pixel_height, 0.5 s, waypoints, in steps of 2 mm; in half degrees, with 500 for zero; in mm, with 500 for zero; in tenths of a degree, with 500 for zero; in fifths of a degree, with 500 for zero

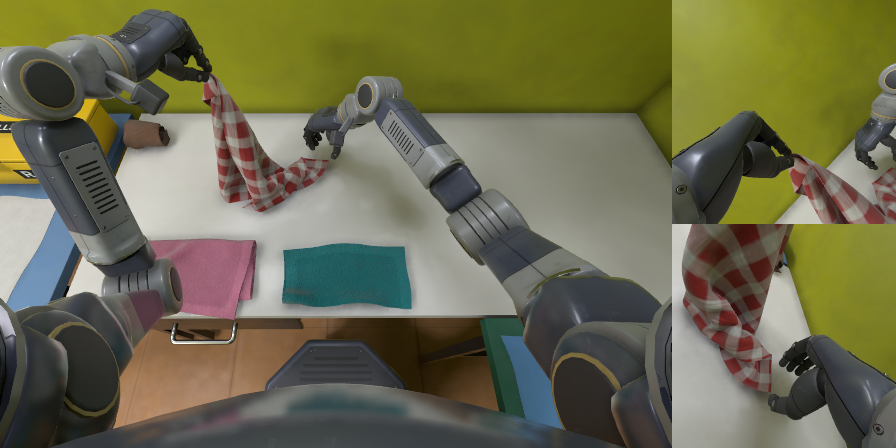R -31 591 523, -3 100 2, -85 -3 52, 44, tips 15 18 124, 21 76 125, 4 77 125, -12 77 122, -28 78 109. L -212 317 446, 19 85 49, -32 53 -79, 0, tips 14 -39 125, 16 -53 126, 6 -45 62, -10 -43 56, -22 -42 51. Base. Head 0 62. Camera 1440, 0 88 47, 100 0 0

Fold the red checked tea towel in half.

R326153423510495518482t500509500i500490500m500490500r500490500l500491500 L202069561t501486496i502513496m500500500r500500500l501500500 E500500
